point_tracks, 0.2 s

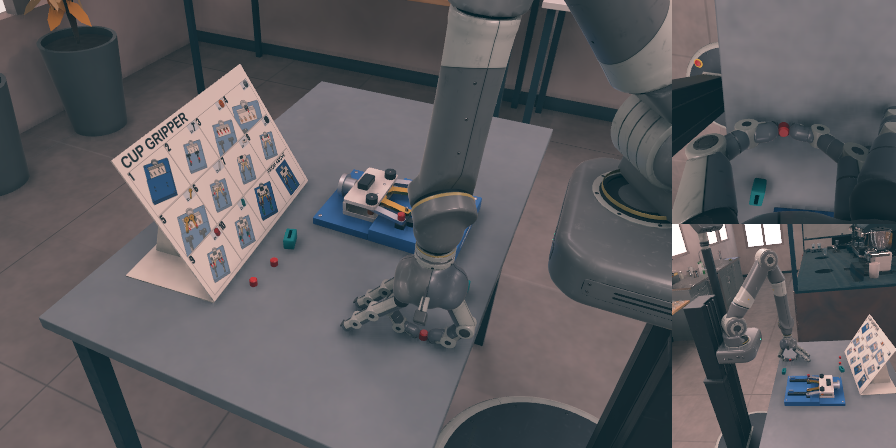R 147 189 973, 0 79 61, -94 -22 28, 13, tips 0 -20 158, 30 125 157, 0 17 160, -30 122 159. Base. Camera 750, 0 -79 -61
0: (429.5, 283.7, 0.899)
1: (431.9, 338.0, 0.968)
2: (412.8, 332.7, 0.977)
3: (0.000, -0.020, 0.158)
4: (0.030, 0.125, 0.157)
5: (0.000, 0.017, 0.160)
6: (-0.030, 0.122, 0.159)
base: (0.000, 0.000, 0.000)

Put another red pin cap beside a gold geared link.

0: (429.8, 283.6, 0.900)
1: (431.8, 337.8, 0.969)
2: (413.4, 332.7, 0.978)
3: (0.000, -0.020, 0.157)
4: (0.030, 0.123, 0.159)
5: (0.000, 0.015, 0.159)
6: (-0.030, 0.123, 0.158)
